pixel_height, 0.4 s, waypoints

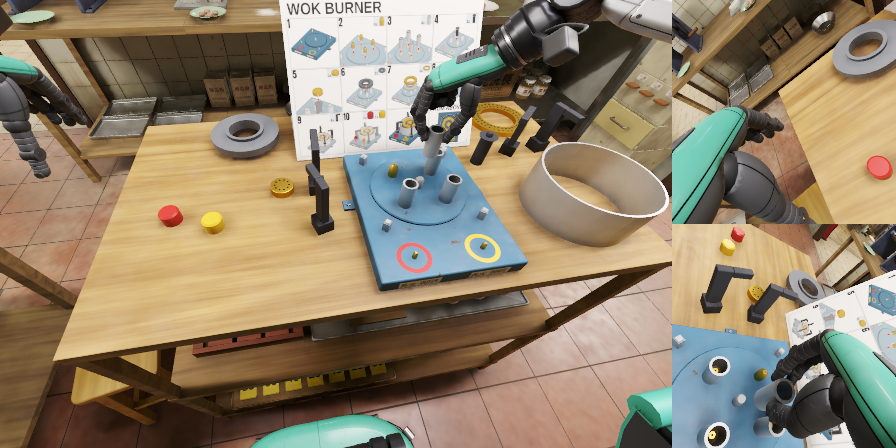R 175 277 424, 0 100 -2, -94 1 35, 18, tips 15 29 124, 24 62 126, 6 62 125, -10 42 56, -22 42 51. L -374 246 338, 0 100 0, 18 0 -98, 96, tips 15 12 123, 21 -106 124, 4 -106 125, -13 -107 122, -28 -104 102. Base. Head -10 42. Camera 425, 2 78 63, 100 -3 0

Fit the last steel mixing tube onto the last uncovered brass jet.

R400139116501500500485t502517495i498490497m500493497r500500500l501499501 L058140178 B500500500
